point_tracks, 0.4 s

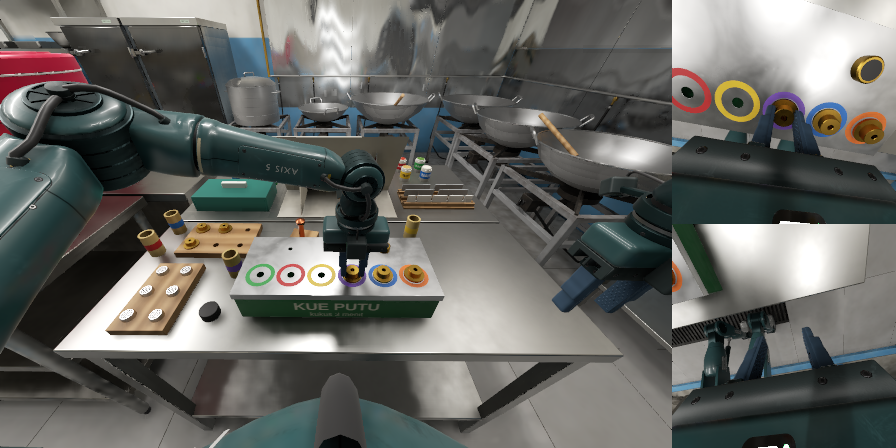R 344 106 307, 0 79 61, 100 1 -1, 50. L 34 92 457, 0 78 63, 100 1 -1, 25. Base. Head 1 38. Camera 467, 0 -79 -62
0: (665.2, 233.9, 0.233)
1: (560.3, 300.2, 0.307)
2: (611.9, 300.8, 0.307)
10: (354.8, 222.3, 0.382)
11: (362.6, 268.4, 0.457)
12: (340.4, 268.2, 0.457)
base: (0.000, 0.000, 0.000)
head: (0.013, 0.664)

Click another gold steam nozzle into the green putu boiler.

0: (664.0, 233.4, 0.235)
1: (559.9, 299.7, 0.308)
2: (611.3, 300.3, 0.308)
10: (355.0, 219.7, 0.379)
11: (356.6, 266.6, 0.454)
12: (346.6, 266.5, 0.454)
